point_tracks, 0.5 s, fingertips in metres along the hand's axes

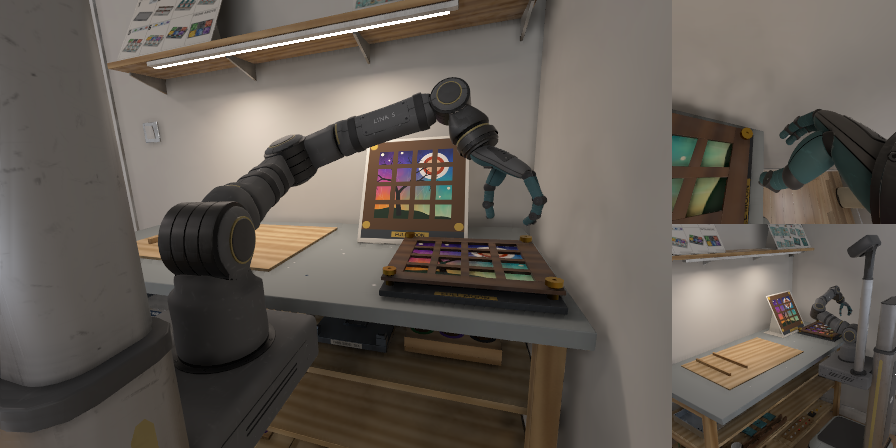R 282 -15 539, 6 97 22, 57 15 -81, 52, tips 13 7 104, 17 72 105, 3 72 105. Base. Camera 273, -6 -97 -22
0: (513.0, 137.5, 0.513)
1: (487.9, 211.3, 0.569)
2: (532.3, 216.8, 0.510)
3 thumb: (0.013, 0.007, 0.104)
4 index: (0.017, 0.072, 0.105)
5 middle: (0.003, 0.072, 0.105)
base: (0.000, 0.000, 0.000)

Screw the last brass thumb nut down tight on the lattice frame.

done
